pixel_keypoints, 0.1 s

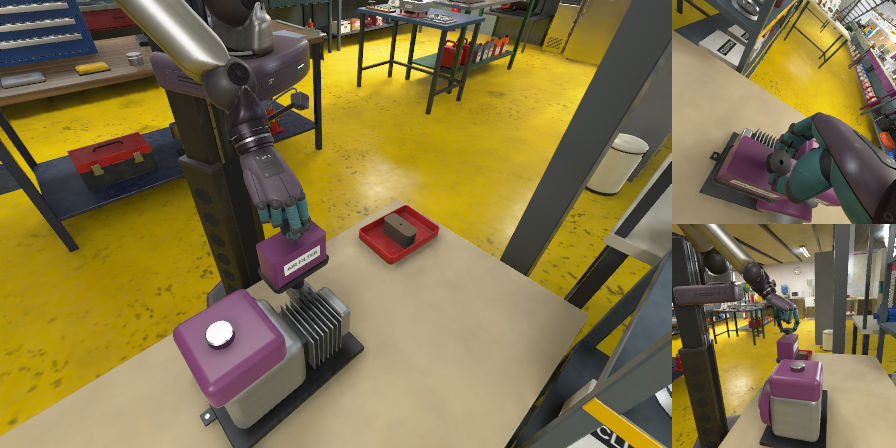R -79 3 564, 0 74 67, 57 55 -61, 25, tips 15 24 124, 24 65 125, 6 64 125, -10 43 56, -22 42 51. Base. Camera 674, 1 -75 -67

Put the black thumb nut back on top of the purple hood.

R445412502449494494458510510t502521494i498488496m500490496r500500500l500500500
